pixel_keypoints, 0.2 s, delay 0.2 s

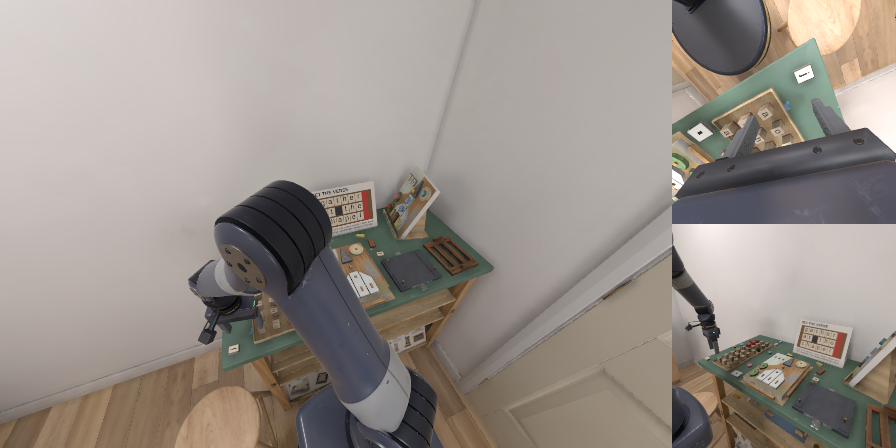R -259 288 634, 4 75 66, -99 13 -8, 78. Base. Camera 702, 0 -76 -65

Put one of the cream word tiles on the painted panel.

R379645485413667497376684474 B500500500
